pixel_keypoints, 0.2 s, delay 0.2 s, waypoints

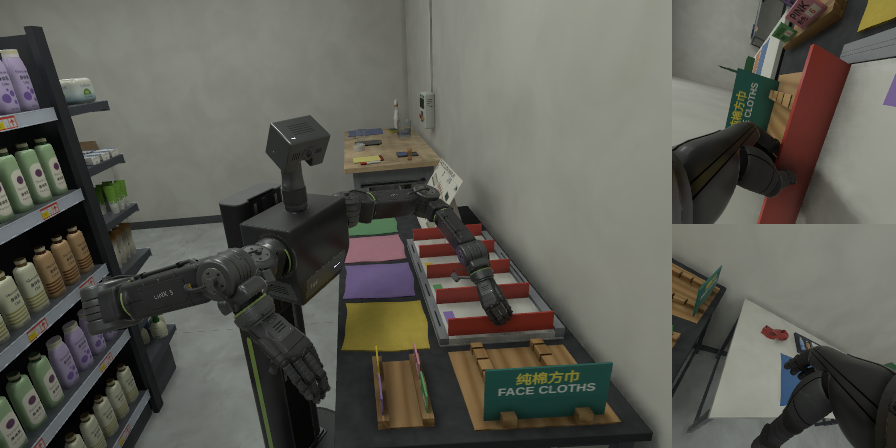R -61 245 668, 10 93 37, 85 11 -51, 81, tips 13 -10 103, 18 89 104, 3 90 105, -11 90 102, -24 88 86. L 456 270 1172, 54 82 18, 25 -36 90, 0, tips 12 -32 104, 19 -46 106, 3 -44 106, -11 -41 102, -23 -42 92. Base. Camera 782, -10 -93 -37

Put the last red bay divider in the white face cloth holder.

R451634499437715499488744499 L641593502661642498661647505t500472484i497520490m501505498r502508496l500499500 B500500500
